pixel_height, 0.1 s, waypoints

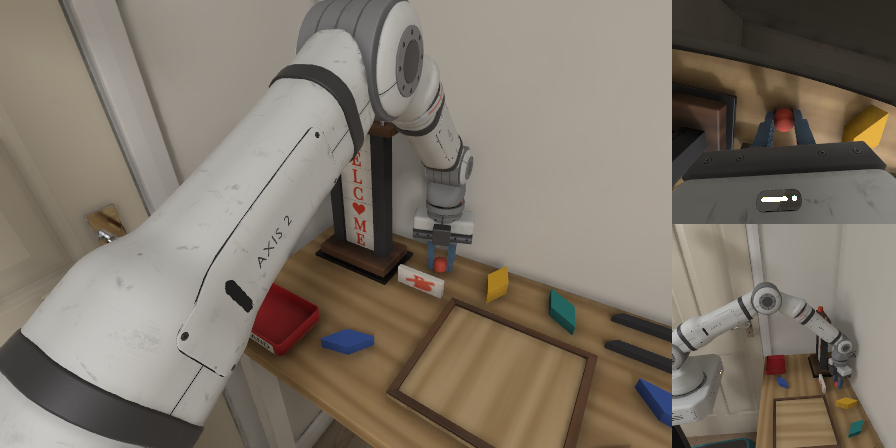R 175 510 615, 0 100 0, 94 0 -34, 26. Base. Camera 526, -5 54 84, 100 8 0

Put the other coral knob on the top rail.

R443238087500486500474 B500500500
